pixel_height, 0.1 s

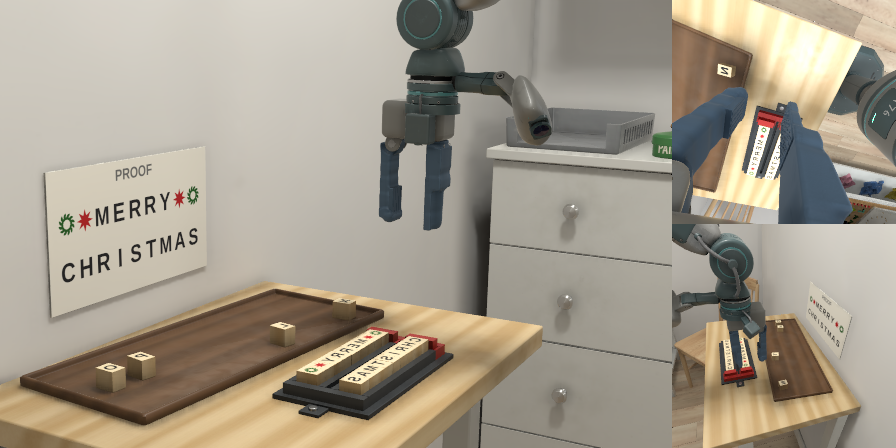R 119 241 1229, 0 100 0, 88 0 -48, 41. Camera 394, 0 20 98, 100 -1 0

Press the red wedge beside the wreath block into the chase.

done
